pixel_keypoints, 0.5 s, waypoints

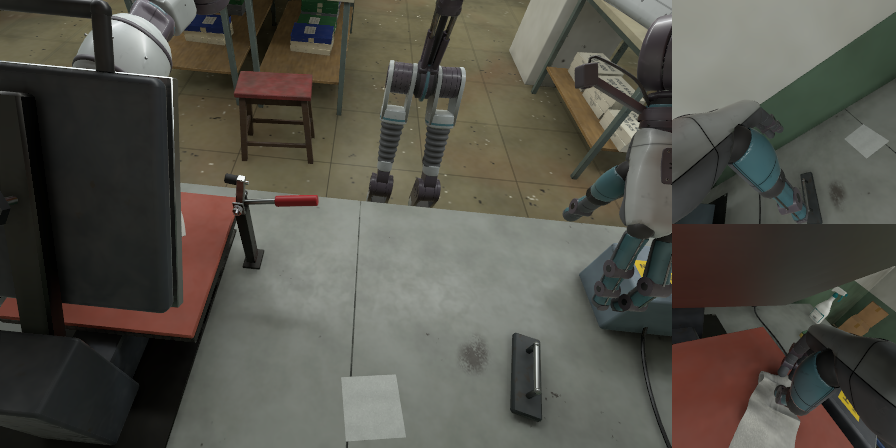R -560 43 749, -9 65 75, -89 29 -35, 18, tips 23 42 151, 29 78 153, 6 82 153. L 348 38 493, -6 62 78, 8 -78 63, 119, tips 22 14 152, 30 -130 154, 6 -130 154. Camera 1574, 6 -62 -78

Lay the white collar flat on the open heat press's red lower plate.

R204441498250504494215517481t499484503i500511502m500507502 L816448501
